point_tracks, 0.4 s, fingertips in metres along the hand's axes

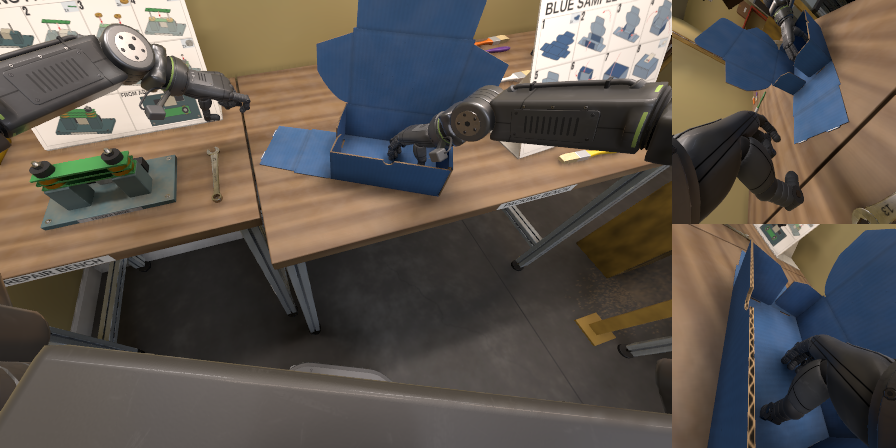R 158 -138 625, 0 53 85, -67 -62 39, 59, tips 13 4 105, 17 76 105, 3 75 105, -10 76 102, -23 76 91. L -231 -238 603, 5 26 96, -95 30 -3, 28, tips 13 -11 90, 13 -68 91, 5 -37 63, -8 -34 56, -17 -33 50. Base. Head 6 57. Camera 466, 0 -54 -84
0: (417.2, 117.7, 0.523)
1: (417.7, 172.3, 0.609)
2: (390.9, 153.8, 0.641)
3 thumb: (0.013, 0.004, 0.105)
4 index: (0.017, 0.076, 0.105)
5 middle: (0.003, 0.075, 0.105)
6 ring: (-0.010, 0.076, 0.102)
7 little: (-0.023, 0.076, 0.091)
10: (202.2, 72.0, 0.487)
11: (219.7, 118.3, 0.602)
12: (240.8, 112.0, 0.604)
13 thumb: (0.013, -0.011, 0.090)
14 index: (0.013, -0.068, 0.091)
15 middle: (0.005, -0.037, 0.063)
16 ring: (-0.008, -0.034, 0.056)
17 little: (-0.017, -0.033, 0.050)
base: (0.000, 0.000, 0.000)
head: (0.101, 1.001)

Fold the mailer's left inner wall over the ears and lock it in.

0: (416.0, 123.1, 0.535)
1: (418.4, 177.3, 0.618)
2: (389.1, 157.1, 0.653)
3 thumb: (0.013, 0.001, 0.104)
4 index: (0.018, 0.076, 0.105)
5 middle: (0.003, 0.087, 0.106)
7 little: (-0.024, 0.078, 0.091)
10: (246.7, 84.2, 0.521)
11: (255.4, 125.8, 0.636)
12: (275.3, 119.9, 0.638)
13 thumb: (0.013, -0.012, 0.090)
15 middle: (0.005, -0.037, 0.062)
16 ring: (-0.008, -0.034, 0.055)
17 little: (-0.018, -0.033, 0.050)
